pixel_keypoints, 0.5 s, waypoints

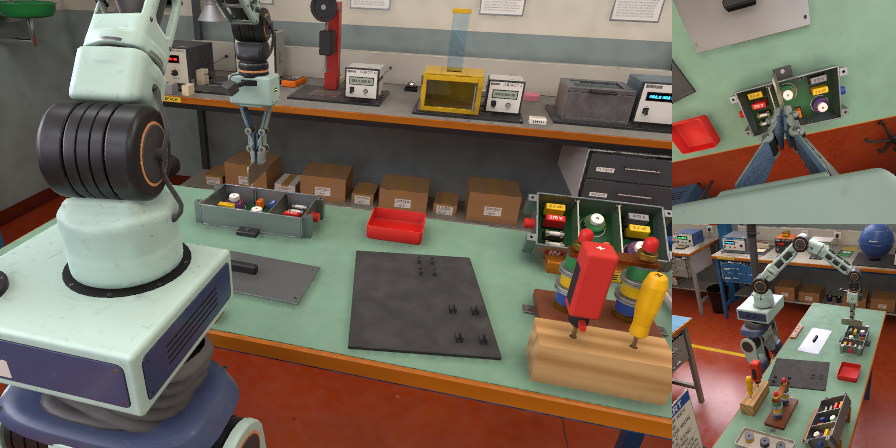R -179 -157 1139, -2 90 45, -97 -12 20, 2. Base. Camera 555, 3 -89 -45

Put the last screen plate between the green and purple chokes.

R405348551410422550404420549 B500500500
